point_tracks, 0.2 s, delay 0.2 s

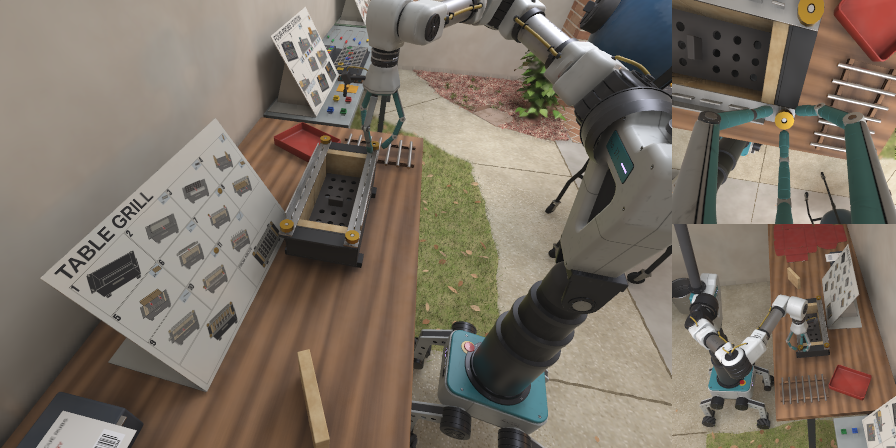R 101 -210 884, -2 72 70, 49 -60 63, 37, tips 0 -25 200, 22 13 200, -21 13 200. Base. Camera 1462, 3 -71 -70
0: (378.6, 98.6, 0.800)
1: (368.8, 148.1, 0.866)
2: (377.9, 138.4, 0.902)
3: (0.000, -0.025, 0.200)
4: (0.022, 0.013, 0.200)
5: (-0.021, 0.013, 0.200)
base: (0.000, 0.000, 0.000)

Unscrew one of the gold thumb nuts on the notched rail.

0: (378.9, 98.6, 0.800)
1: (369.7, 147.0, 0.869)
2: (377.1, 139.0, 0.899)
3: (0.000, -0.019, 0.200)
4: (0.017, 0.010, 0.200)
5: (-0.017, 0.010, 0.200)
